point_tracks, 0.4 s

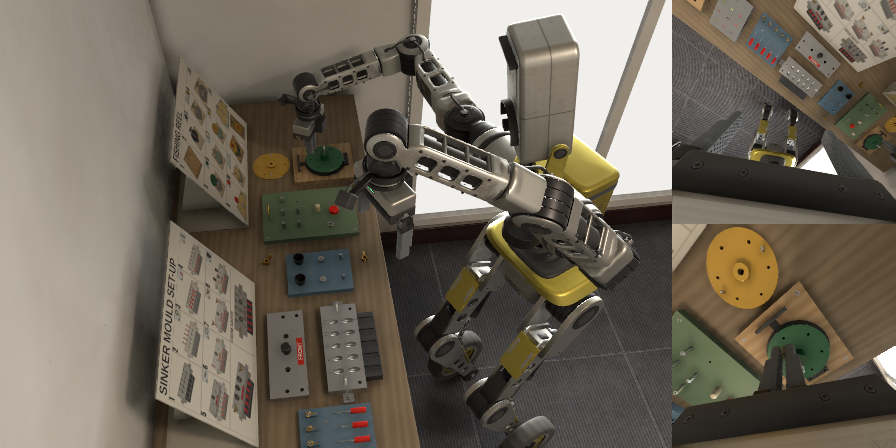R -70 -214 1867, 3 66 75, 36 -71 60, 6. L 79 6 1132, 3 65 76, -50 -64 58, 110. Base. Camera 2166, -3 -65 -76
0: (307.4, 113.4, 1.776)
1: (308.2, 149.9, 1.859)
2: (311.8, 143.8, 1.875)
10: (383.5, 176.8, 1.041)
11: (361.6, 202.7, 1.169)
12: (403.2, 252.2, 1.094)
base: (0.000, 0.000, 0.000)

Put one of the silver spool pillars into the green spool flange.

0: (311.3, 110.3, 1.812)
1: (312.3, 145.3, 1.897)
2: (315.3, 140.8, 1.909)
10: (383.5, 176.9, 1.041)
11: (361.5, 202.7, 1.169)
12: (403.1, 252.3, 1.094)
